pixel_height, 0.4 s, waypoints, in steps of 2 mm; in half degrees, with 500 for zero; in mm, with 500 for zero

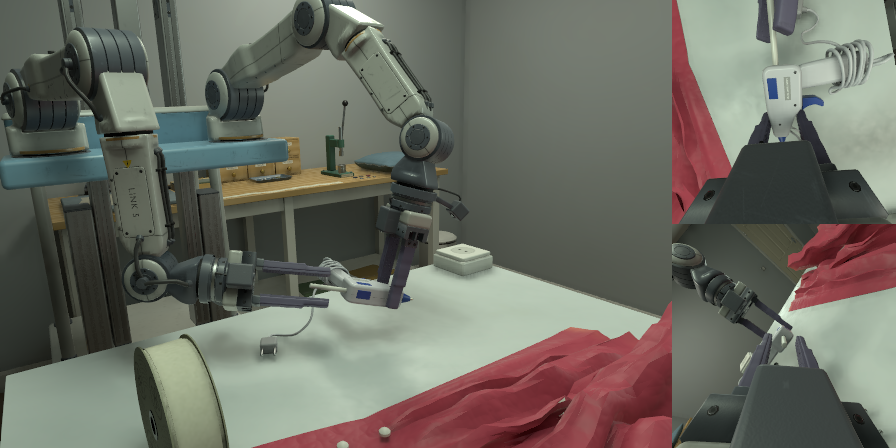R -32 259 683, 99 15 7, -8 82 -56, 34. L 67 289 719, -27 96 -8, -32 -1 95, 36. Camera 1242, -1 23 97, 100 4 0

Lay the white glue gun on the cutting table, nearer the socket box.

R315285493500500500500 L387294476500500500490
